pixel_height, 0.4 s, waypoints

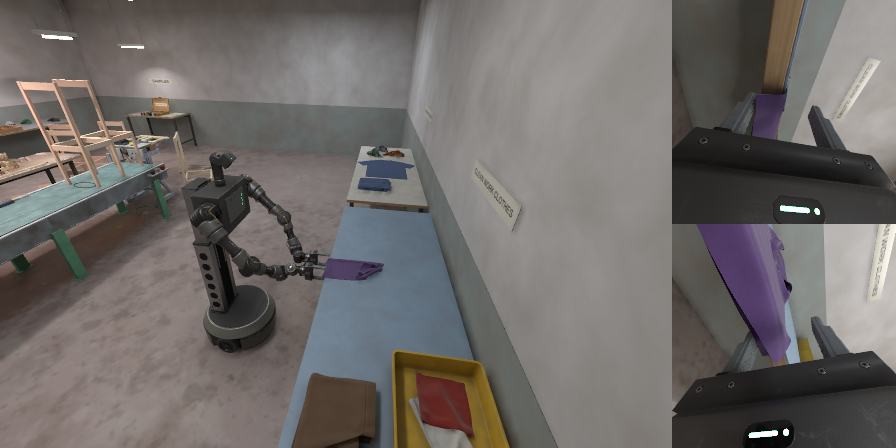R -55 1173 1383, 99 0 -16, 0 -100 0, 73. L -33 1177 1528, 99 0 -16, 0 -100 0, 73. Base. Camera 1180, 1 50 86, 100 -2 0

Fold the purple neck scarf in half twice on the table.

R320270024 L324256025500500500500 B500500500
